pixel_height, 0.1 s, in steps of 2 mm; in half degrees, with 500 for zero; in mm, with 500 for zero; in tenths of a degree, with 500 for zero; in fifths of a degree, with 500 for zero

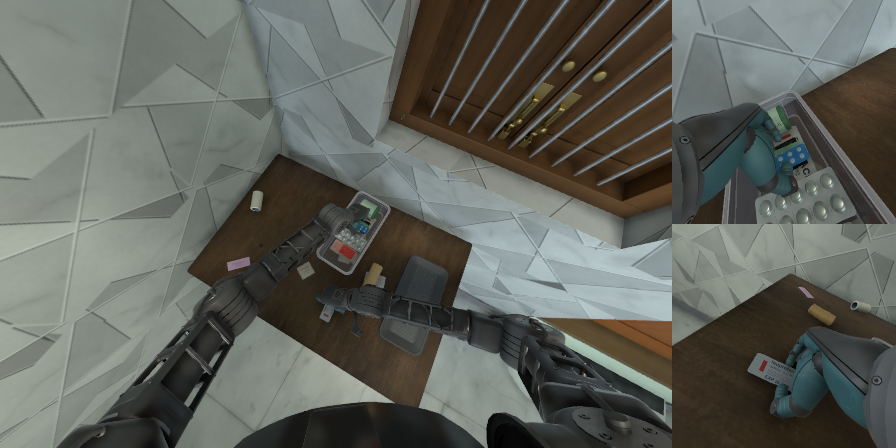R -19 849 19, -8 98 -20, -90 2 44, 19, tips 17 23 106, 17 70 107, 6 43 68, -10 41 60. L 96 805 309, 17 98 -13, -55 -2 -84, 21, tips 16 -21 107, 17 -72 108, 6 -43 74, -10 -40 66. Base. Head -6 69. Camera 1605, 0 93 36, 100 0 0

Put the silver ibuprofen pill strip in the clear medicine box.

R330305390500500500498t500501500i500498500m500500501r500500500 L359221421500501500503t499504503i499494503m500500499r500500500 E500500
